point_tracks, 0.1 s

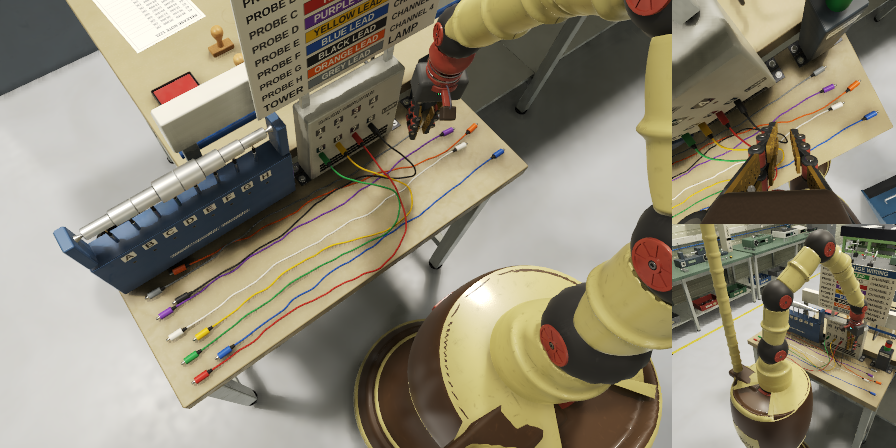R 180 -211 998, -7 35 94, 99 -8 10, 19. Camera 986, 2 -40 -92
0: (433.7, 90.7, 0.886)
1: (410.0, 125.5, 0.996)
2: (427.7, 124.4, 1.000)

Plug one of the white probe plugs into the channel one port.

0: (446.1, 93.0, 0.886)
1: (420.9, 126.2, 0.997)
2: (438.9, 127.6, 0.999)
